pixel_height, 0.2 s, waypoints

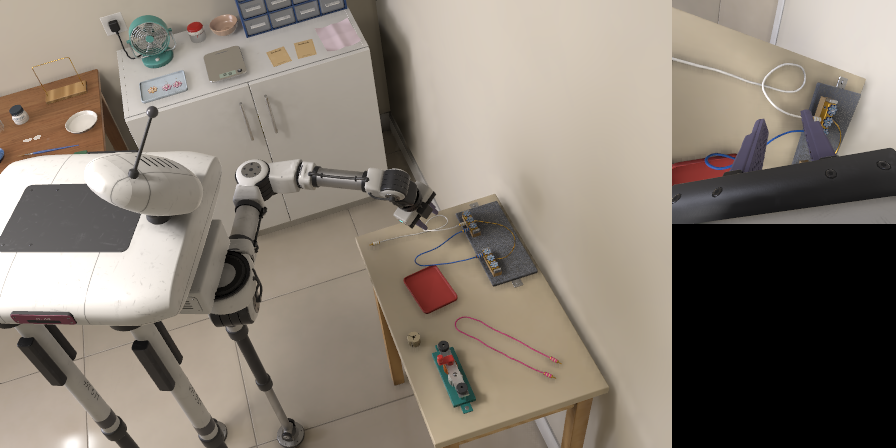R 8 1534 1335, 32 91 25, 64 -41 65, 40. Base. Camera 1623, -12 75 66, 99 16 0

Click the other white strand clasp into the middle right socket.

R419219087515526504500
